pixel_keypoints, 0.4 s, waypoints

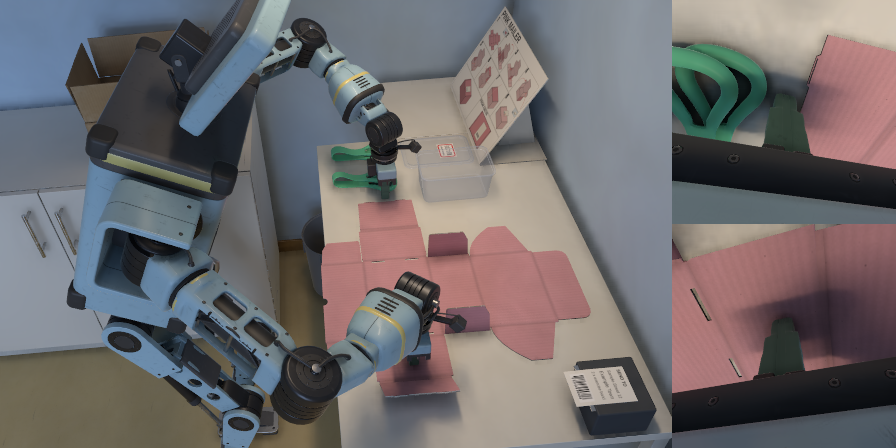R 163 282 1376, 6 72 69, 6 69 -72, 0. L 132 -81 1765, 6 73 68, 7 67 -73, 0. Base. Camera 1172, -5 -73 -69

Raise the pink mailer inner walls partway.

R577650503575694505577709501 L547403502548462500547452503 B500500500
